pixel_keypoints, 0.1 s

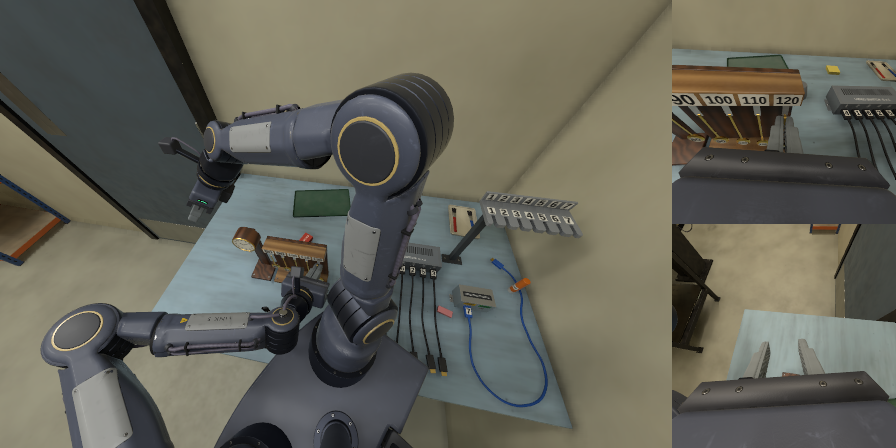R -331 -36 538, -64 49 60, -3 -79 61, 40. L -54 131 652, 25 -37 90, 96 22 -17, 2. Base. Head -53 53. Camera 744, 0 -60 -80

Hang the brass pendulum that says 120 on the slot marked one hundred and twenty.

R378431501 L466605509483566508479564506 E500500
